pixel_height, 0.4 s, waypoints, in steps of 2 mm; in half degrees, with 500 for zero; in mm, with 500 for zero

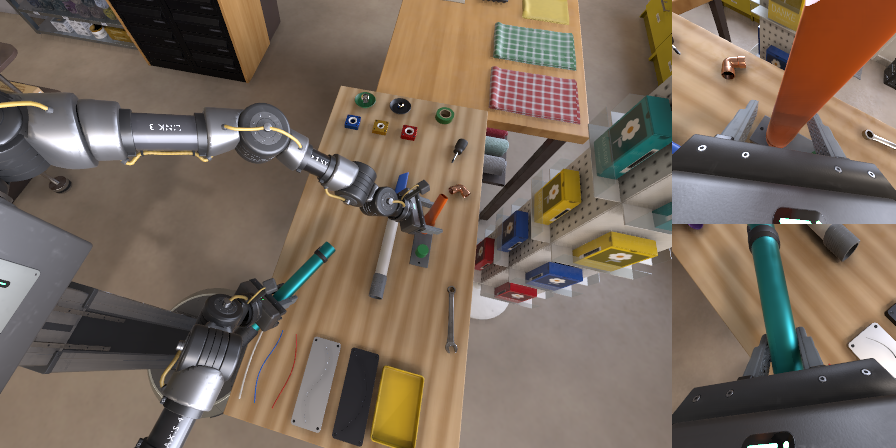R -143 758 155, 45 80 40, 72 -7 -69, 34. L 255 775 367, 81 58 6, 7 0 -100, 70. Camera 1697, -2 91 41, 100 2 0

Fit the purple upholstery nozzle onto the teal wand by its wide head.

R285293469500500500466 L415210477499493501500
